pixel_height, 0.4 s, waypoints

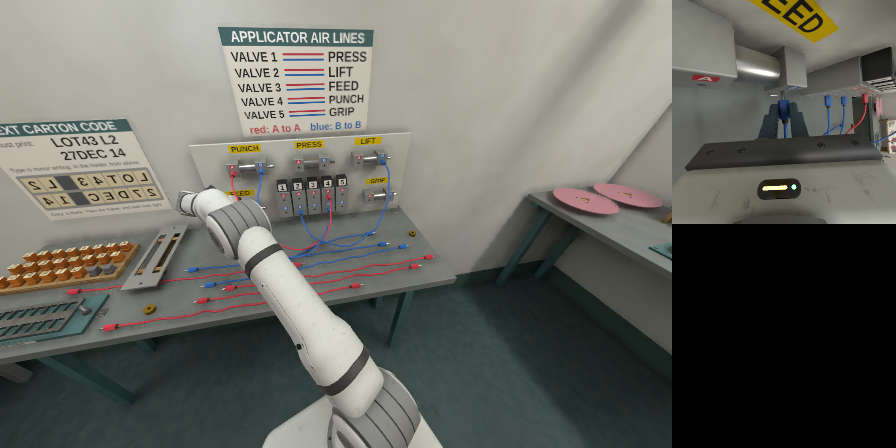R -329 501 720, 53 61 59, 68 -72 13, 15. Base. Head -29 37. Camera 601, 0 60 80, 100 0 0

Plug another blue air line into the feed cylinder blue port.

R251212099501500499485 B500500500
